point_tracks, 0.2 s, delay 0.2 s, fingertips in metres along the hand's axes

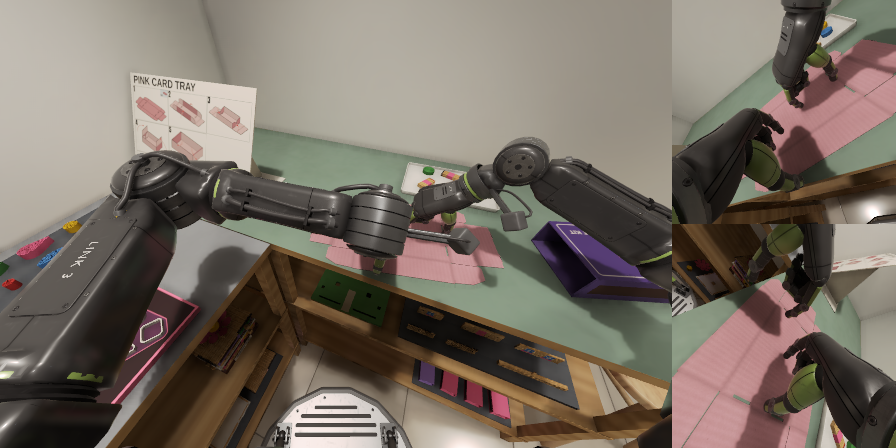R 205 16 521, 10 58 81, -98 -10 19, 50, tips 15 1 125, 16 89 126, 6 44 73, -10 40 65, -21 39 59. L 89 52 459, 3 65 76, -23 74 -63, 50, tips 16 -2 125, 15 -90 125, 6 -43 75, -10 -40 66, -21 -39 60. Base. Head 0 45. Camera 1205, 0 -71 -71
0: (436.8, 194.9, 0.424)
1: (439.0, 231.4, 0.515)
2: (407.4, 228.3, 0.528)
3 thumb: (0.015, 0.001, 0.125)
4 index: (0.016, 0.089, 0.126)
5 middle: (0.006, 0.044, 0.073)
6 ring: (-0.010, 0.040, 0.065)
7 little: (-0.021, 0.039, 0.059)
10: (387.6, 207.4, 0.368)
11: (376.7, 263.1, 0.437)
12: (380.4, 235.3, 0.481)
13 thumb: (0.016, -0.002, 0.125)
14 index: (0.015, -0.090, 0.125)
15 middle: (0.006, -0.043, 0.075)
16 ring: (-0.010, -0.040, 0.066)
17 little: (-0.021, -0.039, 0.060)
base: (0.000, 0.000, 0.000)
head: (0.000, 0.784)

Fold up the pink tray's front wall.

0: (437.0, 195.1, 0.424)
1: (440.2, 231.6, 0.514)
2: (406.3, 228.2, 0.529)
3 thumb: (0.015, -0.001, 0.124)
4 index: (0.016, 0.095, 0.125)
5 middle: (0.006, 0.044, 0.075)
6 ring: (-0.011, 0.040, 0.066)
7 little: (-0.021, 0.038, 0.060)
10: (393.5, 213.1, 0.373)
11: (381.9, 265.1, 0.446)
12: (384.9, 241.2, 0.483)
13 thumb: (0.015, -0.009, 0.117)
14 index: (0.015, -0.083, 0.114)
15 middle: (0.006, -0.044, 0.075)
16 ring: (-0.010, -0.040, 0.065)
